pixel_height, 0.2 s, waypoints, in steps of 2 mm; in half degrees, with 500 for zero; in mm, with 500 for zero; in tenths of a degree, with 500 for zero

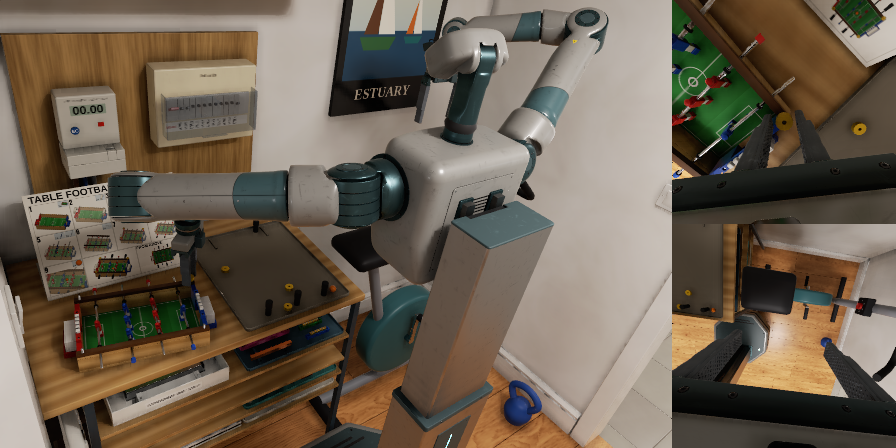R 386 527 1528, 0 100 0, 82 0 57, 128. L -300 981 1166, 1 100 0, 11 0 99, 35. Base. Camera 1903, 7 53 84, 99 -14 0

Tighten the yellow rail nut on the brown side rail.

R434115688500500500500 L188276461500428500500 B500500500
